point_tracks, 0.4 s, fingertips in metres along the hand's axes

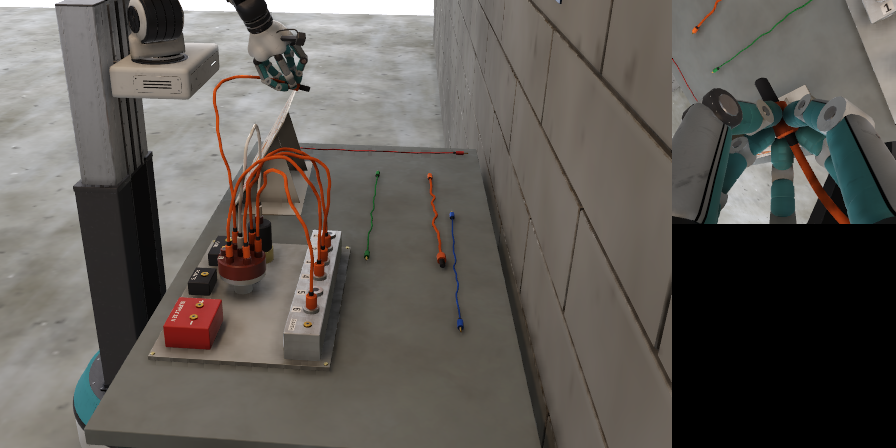R -105 -326 1689, 37 66 65, -93 29 23, 18, tips 0 -16 145, 13 -5 147, 11 14 146, -11 13 146, -14 -5 146. Base. Camera 832, 0 -91 -42
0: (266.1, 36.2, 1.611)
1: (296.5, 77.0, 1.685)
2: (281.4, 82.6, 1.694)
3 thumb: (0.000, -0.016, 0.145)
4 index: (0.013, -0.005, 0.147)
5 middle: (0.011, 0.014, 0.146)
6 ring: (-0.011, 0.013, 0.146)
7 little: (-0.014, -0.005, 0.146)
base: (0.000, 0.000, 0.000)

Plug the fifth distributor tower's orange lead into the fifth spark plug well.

0: (265.3, 30.4, 1.635)
1: (285.6, 74.9, 1.714)
2: (276.1, 77.1, 1.717)
3 thumb: (0.000, -0.014, 0.144)
4 index: (0.005, -0.002, 0.142)
5 middle: (0.006, 0.009, 0.143)
6 ring: (-0.005, 0.007, 0.143)
7 little: (-0.008, -0.003, 0.143)
